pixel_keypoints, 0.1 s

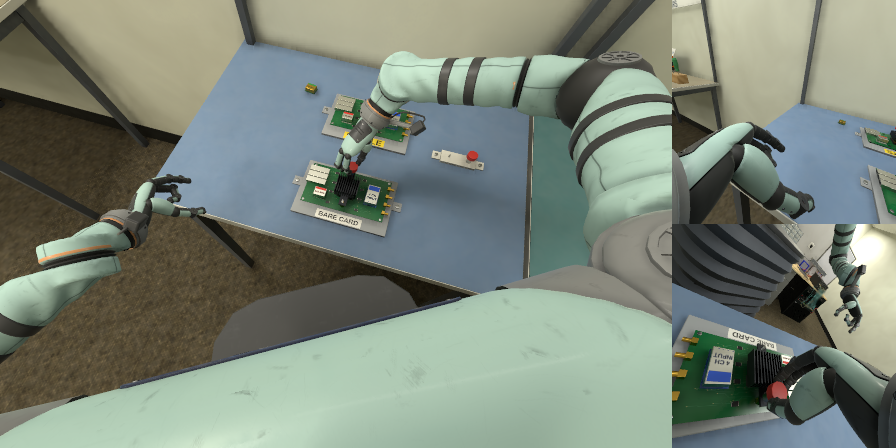R 40 -134 647, -1 39 92, -83 50 -22, 16, tips 11 25 104, 20 54 105, 5 55 105. L -275 -55 537, 64 -11 76, 53 79 -32, 42, tips 13 -2 104, 13 -77 105, 5 -36 62. Base. Head -14 63. Camera 609, 2 -39 -92

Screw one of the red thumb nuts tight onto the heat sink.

R521360501522413496513414506t506527488i498487495m499486494 L279460499362472501352440498t500501500i500500500m500500500 B500500500
